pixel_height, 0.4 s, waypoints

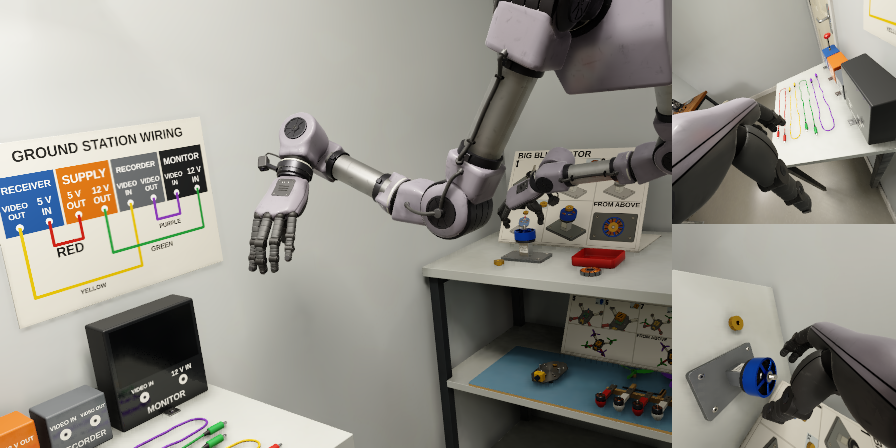R 475 410 1776, 22 81 54, -93 0 38, 72, tips 15 3 124, 24 91 126, 5 90 125, -11 40 66, -27 37 59. L -140 262 1107, -9 100 4, 39 0 92, 96, tips 15 12 123, 26 -105 124, 5 -106 125, -16 -106 122, -40 -102 103. Base. Camera 516, -2 19 98, 99 12 0

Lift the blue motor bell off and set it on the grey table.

R523231077500500500485t500507500i500492500m500492500r500500500l500500499 L274255254 B500500500
